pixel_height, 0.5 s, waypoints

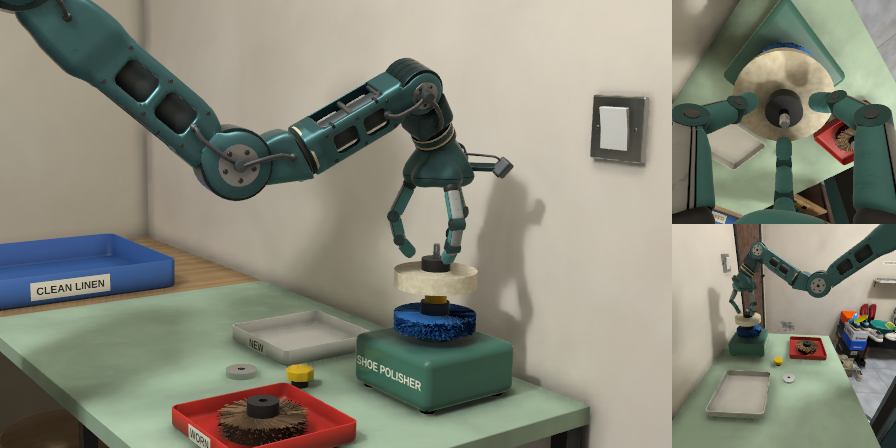R 147 267 1340, 0 100 0, -63 0 -77, 58, tips 0 -38 152, 32 18 152, -32 18 152. Base. Camera 479, 0 17 99, 100 -1 0

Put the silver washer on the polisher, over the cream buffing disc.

R402210264507495491505t500498500i503502500m497502500 B500500500
